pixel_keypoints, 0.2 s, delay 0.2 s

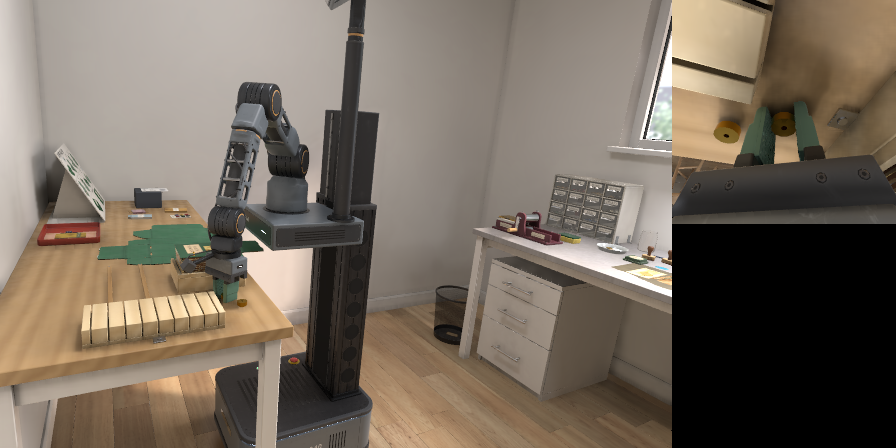R -276 177 1098, -8 97 23, -81 -19 55, 23. Base. Camera 460, 8 -97 -23

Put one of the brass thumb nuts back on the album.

R391529498392599504387596491
